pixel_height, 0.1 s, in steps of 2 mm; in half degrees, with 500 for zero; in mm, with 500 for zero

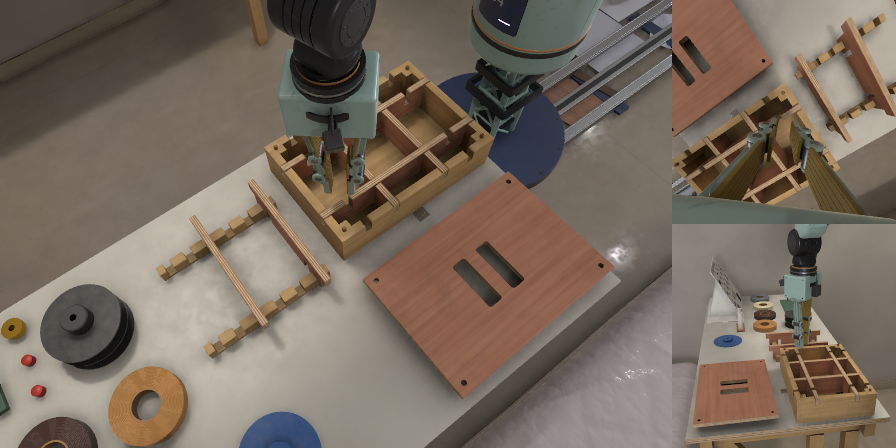R -25 704 443, 2 100 1, -100 2 9, 25. Camera 1659, -4 89 45, 100 4 0

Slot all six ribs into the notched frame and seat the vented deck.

R325184477499482502500
